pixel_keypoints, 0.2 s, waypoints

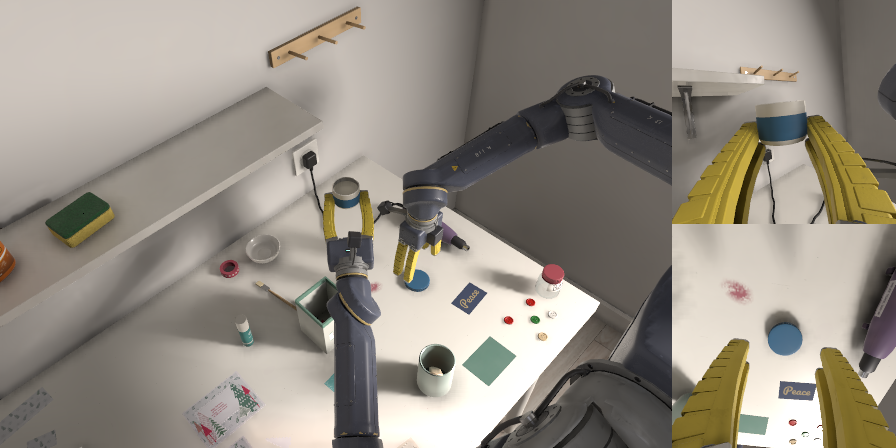R 189 89 1252, 5 66 75, 67 -57 47, 80. L 22 -54 1120, -5 -91 40, 100 -7 -3, 50. Camera 1068, -6 -68 -73

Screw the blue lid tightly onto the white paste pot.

R582516517567584516591548513 L513540500524458500495462500
